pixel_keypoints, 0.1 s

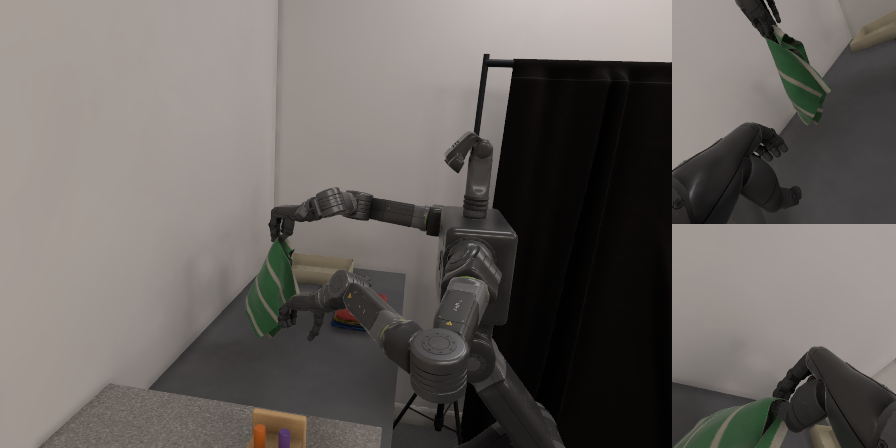R -183 39 1379, -43 79 43, -75 -58 31, 0, tips 15 27 123, 20 40 122, 6 41 122, -12 47 122, -28 49 110. L -88 265 1190, -25 88 40, 73 45 -52, 52, tips 15 -13 124, 21 -81 125, 4 -81 125, -13 -81 122, -27 -83 109. Base. Camera 760, 6 -96 -26

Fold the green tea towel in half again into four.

R453469499439522499435516499t503527489i498488493m499496497r500500500l500500500 L476596500475666500455643500t500500500m500500500r500500500l500501500 B500500500
